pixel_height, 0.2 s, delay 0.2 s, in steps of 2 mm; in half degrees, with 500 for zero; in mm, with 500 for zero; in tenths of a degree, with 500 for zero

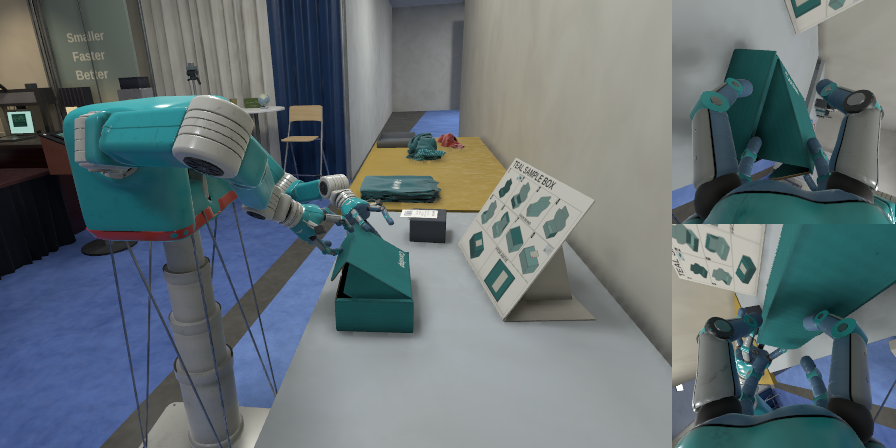R -13 367 940, 72 57 40, -69 59 42, 64, tips 0 -39 123, 36 0 122, 0 38 123, -38 0 123. L 80 403 1025, 47 42 -77, 77 -63 13, 89, tips 0 52 123, 51 0 124, 0 -50 123, -52 0 123. Base. Camera 1319, -2 34 94, 100 5 0

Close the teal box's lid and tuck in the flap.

R344244464500500500501t500500500i505500502m500500500r500500500 L374237454502500500525t500500500i500500500m500475495r500500500 B500500500
